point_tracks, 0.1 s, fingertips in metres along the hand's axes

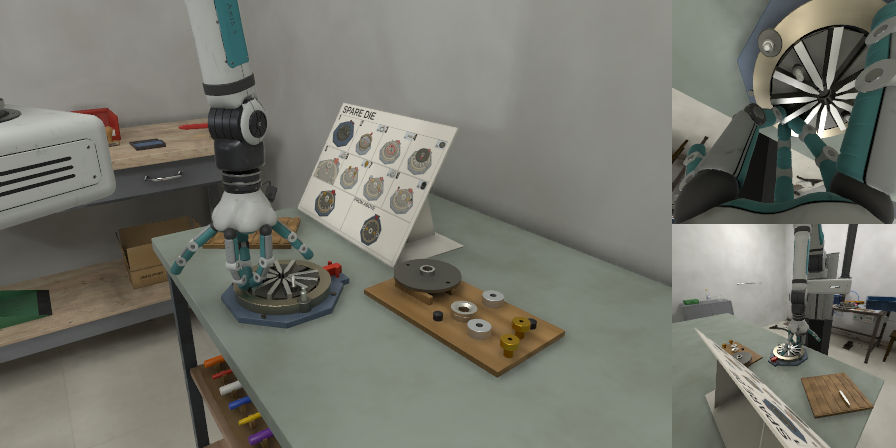R -145 87 835, 1 95 31, 30 29 -91, 9, tips 0 -10 146, 111 -37 131, 7 11 147, -8 12 148, -112 -36 129. Base. Camera 433, -3 -93 -37
0: (242.6, 205.9, 0.798)
1: (246.2, 272.5, 0.848)
2: (248.6, 279.2, 0.822)
3 thumb: (0.000, -0.010, 0.146)
4 index: (0.111, -0.037, 0.131)
5 middle: (0.007, 0.011, 0.147)
6 ring: (-0.008, 0.012, 0.148)
7 little: (-0.112, -0.036, 0.129)
base: (0.000, 0.000, 0.000)

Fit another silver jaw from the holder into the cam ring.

0: (242.6, 206.5, 0.797)
1: (245.8, 272.3, 0.850)
2: (248.7, 280.6, 0.818)
3 thumb: (0.000, -0.014, 0.146)
4 index: (0.111, -0.037, 0.130)
5 middle: (0.010, 0.016, 0.148)
6 ring: (-0.010, 0.014, 0.148)
